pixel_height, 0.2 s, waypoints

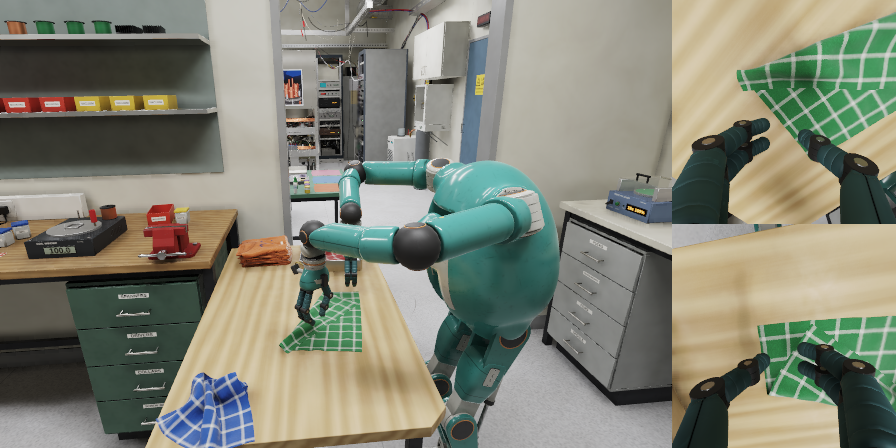R 41 598 1179, 0 100 -2, -3 -2 -100, 30, tips 0 -24 146, 12 23 147, -12 23 147. L -65 565 904, -1 100 1, 68 0 74, 30, tips 0 24 146, 12 -23 147, -12 -23 146. Base. Camera 668, -1 32 95, 100 2 0

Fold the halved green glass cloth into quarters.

R350278070500500500500t500500500i500500500m500500500 L322314103500485498499t500500500i500500500m500500500
